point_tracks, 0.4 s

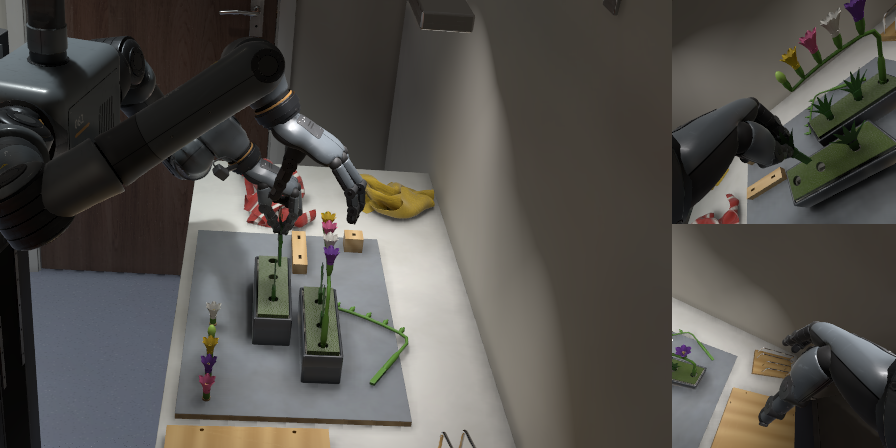R -30 -36 1417, -10 87 48, 98 17 -11, 96, tips 17 -13 122, 29 106 123, 6 107 125, -18 107 121. L -106 3 1859, 1 87 49, -100 4 -5, 0, tips 17 -41 123, 24 -55 125, 6 -53 125, -14 -42 56. Base. Camera 1092, 9 -87 -48
0: (321.8, 121.4, 1.359)
1: (275.4, 191.3, 1.423)
2: (353.7, 204.5, 1.410)
3: (0.017, -0.013, 0.122)
4: (0.029, 0.106, 0.123)
5: (0.006, 0.107, 0.125)
6: (-0.018, 0.107, 0.121)
10: (277.1, 168.1, 1.800)
11: (274.0, 225.0, 1.858)
12: (284.6, 224.6, 1.859)
13: (0.017, -0.041, 0.123)
14: (0.024, -0.055, 0.125)
15: (0.006, -0.053, 0.125)
16: (-0.014, -0.042, 0.056)
base: (0.000, 0.000, 0.000)

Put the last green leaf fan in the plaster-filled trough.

0: (321.6, 121.3, 1.359)
1: (275.2, 191.1, 1.423)
2: (353.6, 204.4, 1.411)
10: (273.6, 175.8, 1.794)
11: (270.4, 232.7, 1.853)
12: (281.0, 232.4, 1.854)
13: (0.018, -0.056, 0.118)
14: (0.024, -0.048, 0.122)
15: (0.006, -0.045, 0.121)
16: (-0.013, -0.042, 0.056)
